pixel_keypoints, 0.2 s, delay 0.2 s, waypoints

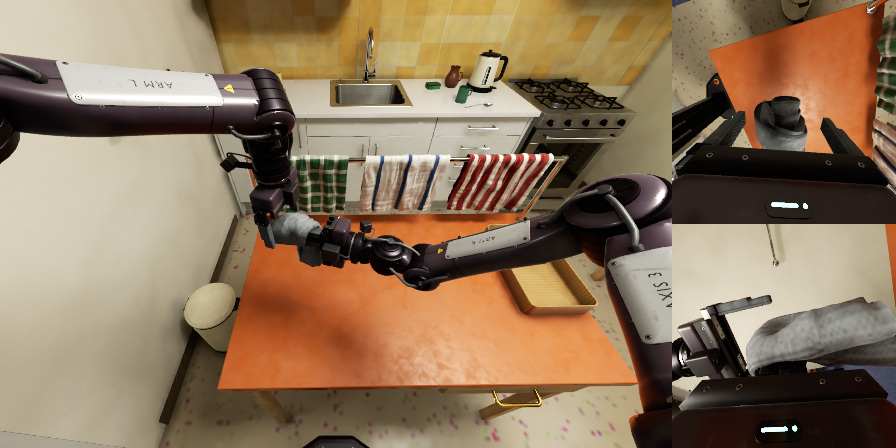R -91 19 592, -95 -22 21, -4 78 63, 12. L -120 -1 589, 0 69 72, 32 -68 66, 110. Base. Head 0 46. Camera 1605, 0 -69 -72

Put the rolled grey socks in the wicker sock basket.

R510530499459501496459521503 L439456552459487542435546549 B500501500
